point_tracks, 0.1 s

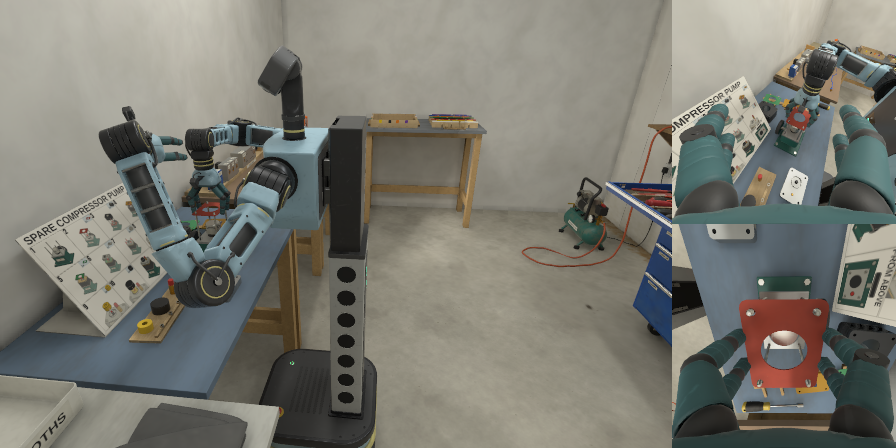R -405 -52 1282, 1 91 42, -99 -4 11, 76, tips 18 -46 131, 19 46 132, -19 46 132, -19 -46 132. L -438 -162 949, -22 -5 97, 94 -28 20, 112, tips 19 66 131, 19 -66 131, -19 -66 131, -19 66 131. Base. Camera 667, 0 -91 -42
0: (204.0, 171.1, 1.232)
1: (223.8, 207.4, 1.277)
2: (195.3, 206.5, 1.288)
3: (0.018, -0.046, 0.131)
4: (0.019, 0.046, 0.132)
5: (-0.019, 0.046, 0.132)
6: (-0.019, -0.046, 0.132)
10: (138.7, 148.6, 0.832)
11: (179.9, 148.6, 0.962)
12: (123.0, 162.0, 0.936)
13: (0.019, 0.066, 0.131)
14: (0.019, -0.066, 0.131)
15: (-0.019, -0.066, 0.131)
16: (-0.019, 0.066, 0.131)
base: (0.000, 0.000, 0.000)

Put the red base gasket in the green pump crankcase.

0: (204.4, 172.9, 1.235)
1: (222.0, 209.0, 1.281)
2: (197.9, 208.2, 1.289)
3: (0.019, -0.033, 0.131)
4: (0.019, 0.026, 0.131)
5: (-0.019, 0.026, 0.131)
6: (-0.019, -0.025, 0.131)
10: (138.8, 148.5, 0.832)
11: (179.9, 148.6, 0.962)
12: (123.0, 161.9, 0.936)
